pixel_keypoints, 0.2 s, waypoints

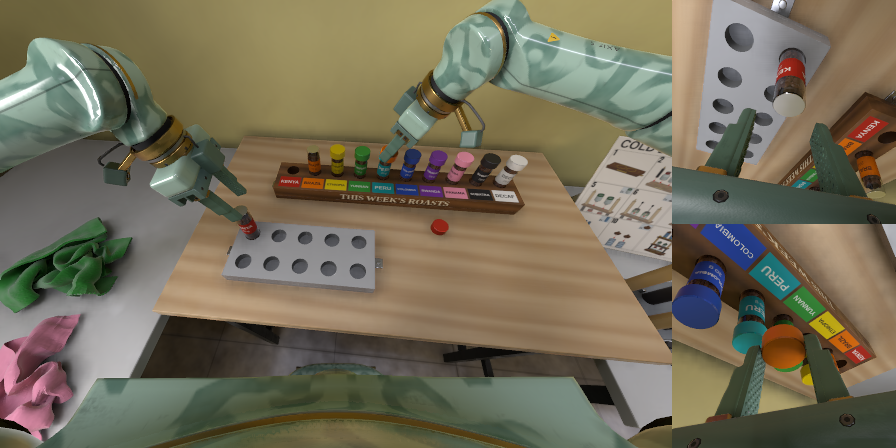R 115 -155 466, -33 32 89, -58 68 -46, 36. L -180 -40 403, 34 49 80, -9 -83 55, 49. Base. Head 0 56. Camera 452, 0 -56 -83

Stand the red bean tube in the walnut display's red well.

R562310533535369519523385532 L339390500 B500500500
